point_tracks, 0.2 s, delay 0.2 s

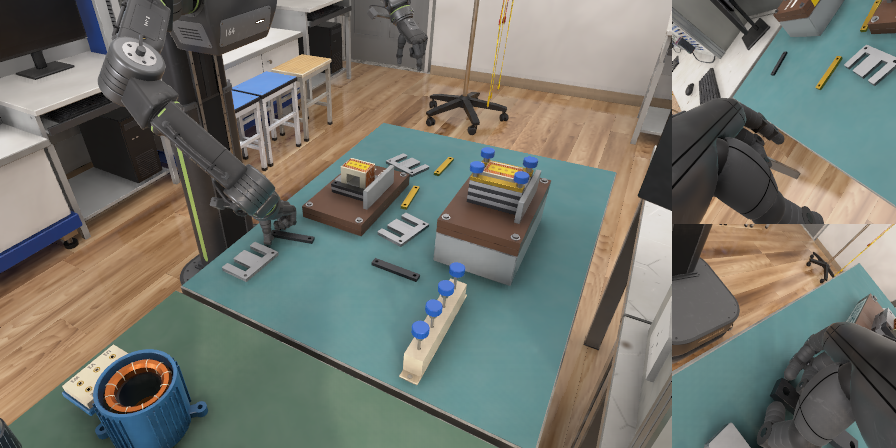R -130 26 1033, 3 81 58, 30 -56 77, 13, tips 14 21 91, 15 58 91, 5 37 62, -8 34 55, -18 33 50. L 207 -452 1363, 3 81 58, -59 -45 67, 47, tips 13 1 104, 13 -80 105, 5 -37 62, -8 -34 55, -18 -32 50. Base. Camera 617, -3 -81 -58
0: (268.1, 187.2, 0.963)
1: (271.3, 239.7, 1.020)
2: (277.5, 230.7, 1.046)
3: (0.014, 0.021, 0.091)
4: (0.015, 0.058, 0.091)
5: (0.005, 0.037, 0.062)
6: (-0.008, 0.034, 0.055)
7: (-0.018, 0.033, 0.050)
10: (411.0, 17.8, 1.293)
11: (400.5, 60.2, 1.385)
12: (416.8, 65.7, 1.340)
13: (0.013, 0.001, 0.104)
14: (0.013, -0.080, 0.105)
15: (0.005, -0.037, 0.062)
16: (-0.008, -0.034, 0.055)
17: (-0.018, -0.032, 0.050)
base: (0.000, 0.000, 0.000)

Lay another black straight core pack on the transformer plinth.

0: (267.8, 188.2, 0.964)
1: (271.5, 239.8, 1.023)
2: (276.5, 232.5, 1.044)
3: (0.015, 0.025, 0.090)
4: (0.015, 0.052, 0.092)
6: (-0.008, 0.033, 0.055)
10: (411.0, 17.8, 1.292)
11: (400.5, 60.2, 1.384)
12: (416.8, 65.7, 1.340)
14: (0.012, -0.080, 0.106)
17: (-0.018, -0.032, 0.049)
